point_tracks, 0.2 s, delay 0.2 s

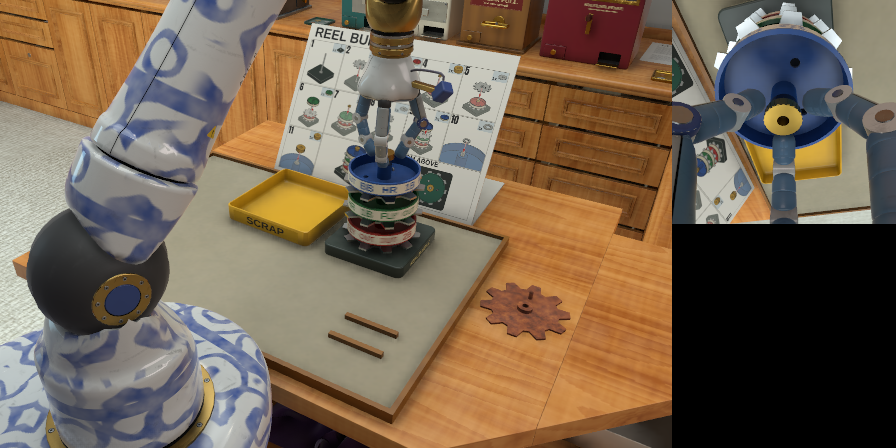R 74 -109 925, -1 85 52, -96 15 -26, 31, tips 0 -24 146, 21 12 146, -21 12 147. Base. Camera 572, 1 -85 -53
0: (389.0, 72.0, 0.862)
1: (400.4, 148.5, 0.932)
2: (368.4, 152.5, 0.919)
3: (0.000, -0.024, 0.146)
4: (0.021, 0.012, 0.146)
5: (-0.021, 0.012, 0.147)
base: (0.000, 0.000, 0.000)

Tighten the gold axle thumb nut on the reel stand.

0: (388.9, 72.4, 0.863)
1: (389.9, 145.8, 0.942)
2: (379.1, 156.1, 0.910)
3: (0.000, -0.018, 0.146)
4: (0.017, 0.010, 0.147)
5: (-0.016, 0.009, 0.147)
